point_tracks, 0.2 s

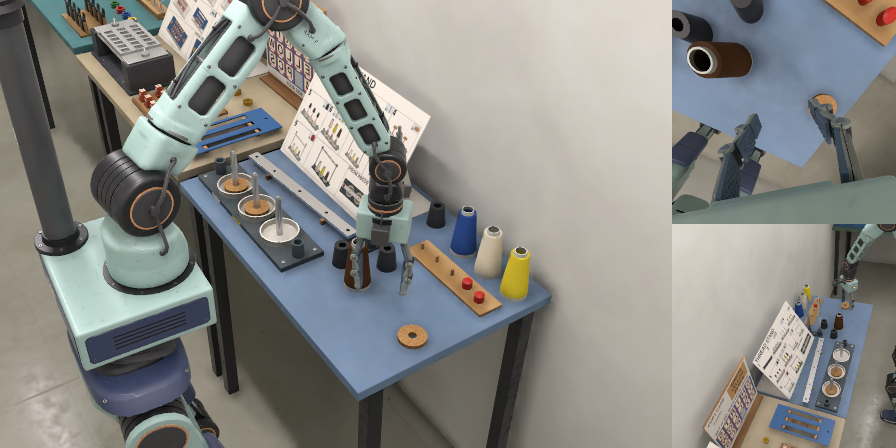R 88 111 1562, 0 79 61, 98 14 -17, 76. Base. Camera 1151, 0 -79 -62
0: (382.8, 231.7, 1.488)
1: (356.3, 276.3, 1.570)
2: (404.7, 283.6, 1.554)
base: (0.000, 0.000, 0.000)

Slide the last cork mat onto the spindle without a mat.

0: (401.9, 251.5, 1.479)
1: (374.6, 295.4, 1.562)
2: (423.6, 302.8, 1.545)
